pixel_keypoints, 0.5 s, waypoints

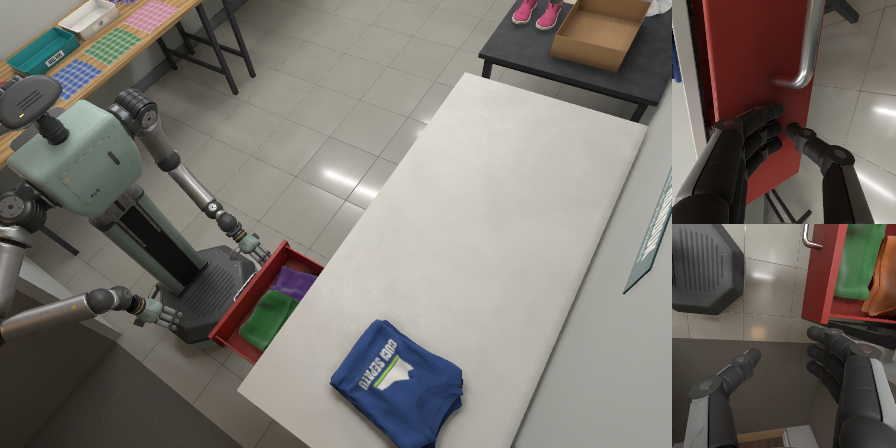R -584 335 1542, 38 45 81, 86 15 -49, 53, tips 0 -36 145, 23 34 147, 0 35 146, -23 34 146. L -281 166 1796, 67 73 15, -39 17 90, 4, tips 0 12 145, 23 -10 147, 0 -10 147, -23 -8 146. Base. Camera 2266, -14 -52 -84

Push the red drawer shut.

R310625500329637498341644502t500500500i500500500m500501500r500500500 L423537486442570488444569482t500500500i500500500m500498501r500486504 B500500500
